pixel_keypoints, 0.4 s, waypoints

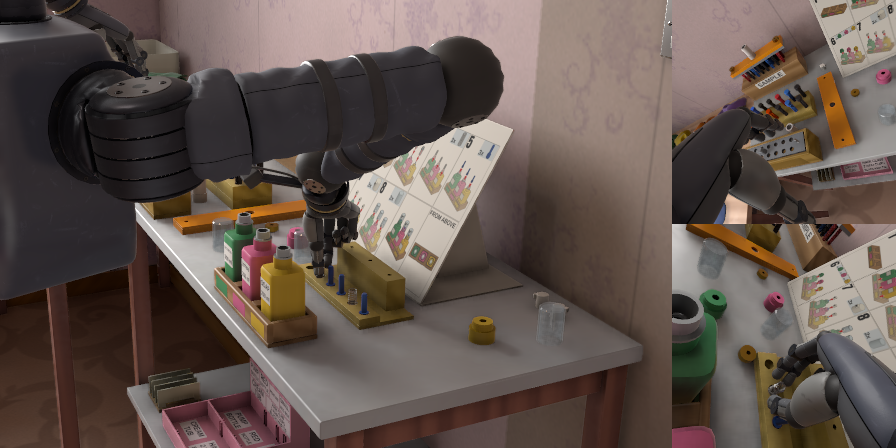R -23 59 1478, -1 92 40, 10 -40 91, 17, tips 15 31 125, 24 63 125, 6 63 125, -10 40 66, -21 39 60. L -366 -230 1609, -1 94 34, -73 22 -65, 96, tips 15 12 123, 21 -106 124, 4 -106 125, -13 -107 122, -28 -104 102. Base. Camera 1413, 1 -94 -34

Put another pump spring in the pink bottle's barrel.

R484447500483561505484553495t500509500i500491500m500490500r500500500l501500499 L273179500 B500500500
